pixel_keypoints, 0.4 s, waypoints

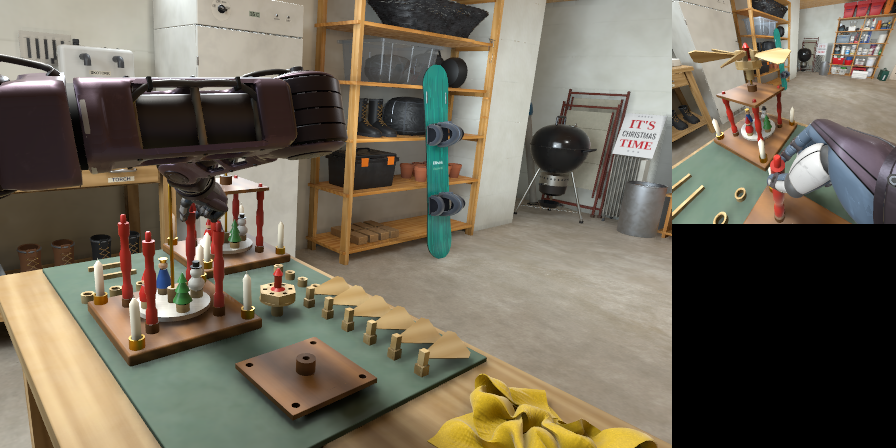R -263 -16 918, -54 60 59, 65 -15 75, 7, tips 13 25 105, 13 50 106, 5 37 54, -8 35 48, -18 35 44. Base. Camera 422, 6 -96 -26

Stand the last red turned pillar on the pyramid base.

R383426501352491504362489499t501510498i502490497m500500500r500500500l501499500 B500500500
